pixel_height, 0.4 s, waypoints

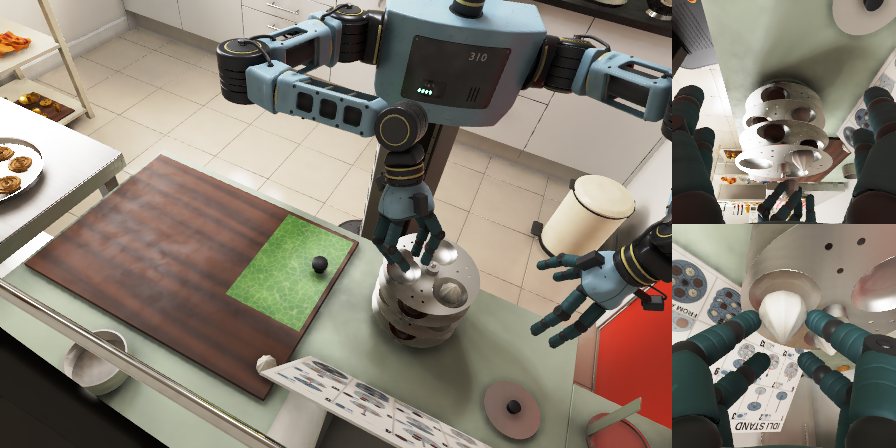R 174 575 428, 19 87 -45, 92 0 39, 31, tips 19 -24 131, 19 23 131, -19 19 130, -19 -19 130. L 404 586 363, -35 92 14, -37 0 -93, 112, tips 19 66 131, 19 -66 131, -19 -66 131, -19 66 131. Base. Camera 776, 7 76 65, 100 -9 0

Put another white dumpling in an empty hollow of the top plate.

R411265187499499499485t500502500i500496499m500500500r500500500 L549299190 B500500500
